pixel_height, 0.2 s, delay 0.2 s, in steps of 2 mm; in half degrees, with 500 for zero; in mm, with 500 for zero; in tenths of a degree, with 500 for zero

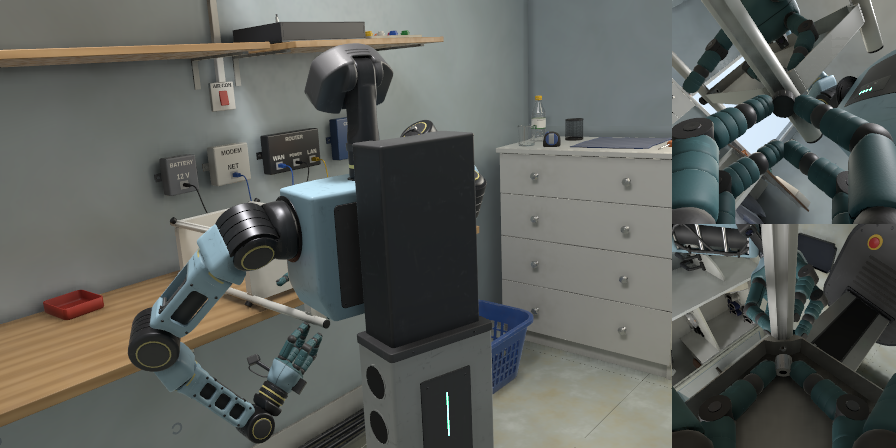R -95 501 1353, -19 69 -70, 54 67 52, 112, tips 19 -92 115, 19 92 115, -19 11 132, -19 -13 133. L -99 554 1299, 58 -67 46, -5 -60 -80, 12, tips 19 13 131, 19 -14 131, -19 -6 127, -19 6 127. Base. Camera 1346, -2 23 97, 100 8 0

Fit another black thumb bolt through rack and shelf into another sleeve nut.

R310303421499500500500t500500500i500499501m500488496r500512495 L311332398500498496489t500488495i500519492m500509496r500491496
